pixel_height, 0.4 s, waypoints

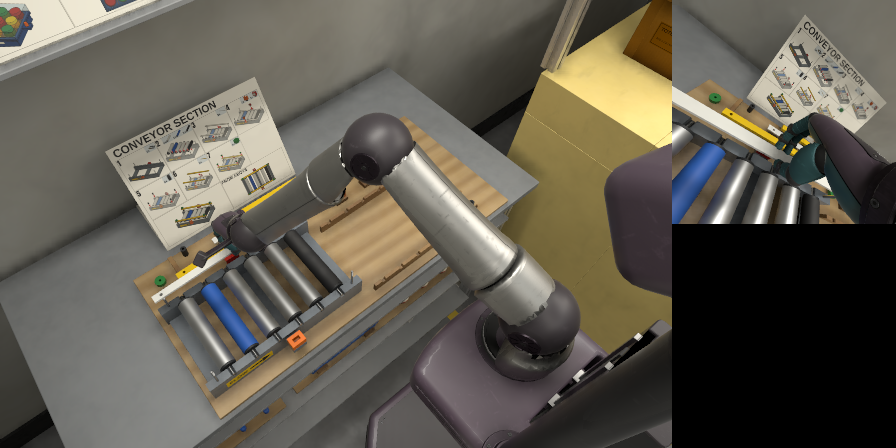R -252 981 591, -2 100 4, -60 -4 80, 13, tips 14 33 124, 24 61 125, 6 61 125, -10 43 56, -22 41 51. Base. Camera 1130, -1 83 56, 100 1 0

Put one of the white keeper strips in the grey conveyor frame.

R230247142500501499488t502521492i498488496m500490496r500500500l500500500 B500500500
